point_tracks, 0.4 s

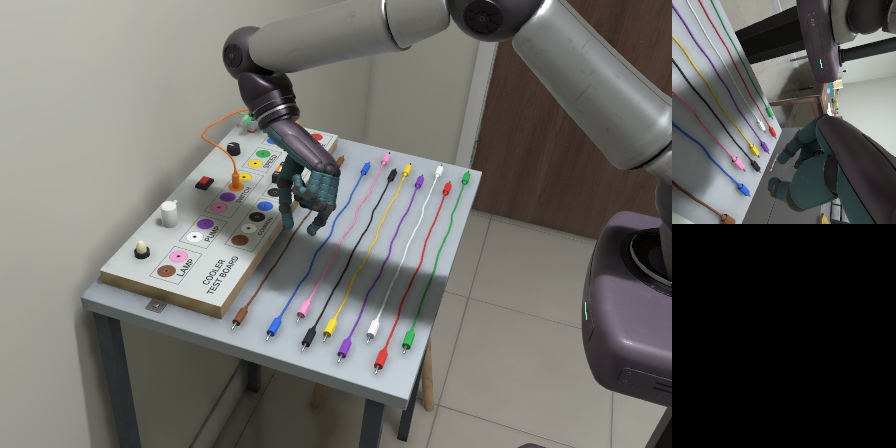R -48 -2 964, -21 97 9, 95 23 -19, 9, tips 15 30 124, 16 64 125, 6 43 74, -10 41 66, -21 39 60. Base. Camera 1534, 7 -79 -61
0: (318.7, 135.4, 0.954)
1: (290.2, 219.3, 0.967)
2: (310.1, 224.1, 0.961)
3: (0.015, 0.030, 0.124)
4: (0.016, 0.064, 0.125)
5: (0.006, 0.043, 0.074)
6: (-0.010, 0.041, 0.066)
7: (-0.021, 0.039, 0.060)
base: (0.000, 0.000, 0.000)

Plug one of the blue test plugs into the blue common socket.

0: (320.3, 213.0, 0.968)
1: (270.4, 286.2, 0.948)
2: (287.9, 294.5, 0.937)
3: (0.015, 0.030, 0.125)
4: (0.015, 0.064, 0.125)
5: (0.006, 0.044, 0.074)
